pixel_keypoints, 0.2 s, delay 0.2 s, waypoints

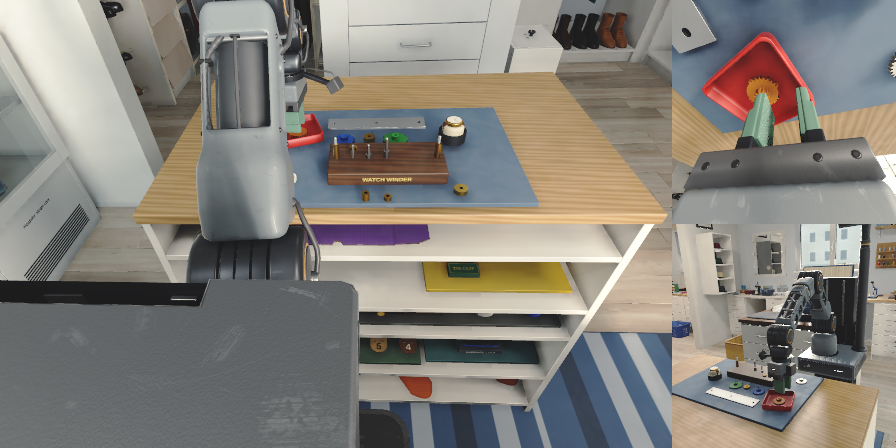R -91 -221 889, 5 73 69, -14 68 -72, 28. Base. Camera 503, -5 -73 -68

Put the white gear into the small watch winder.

R440294404456372413443390414 B500500500
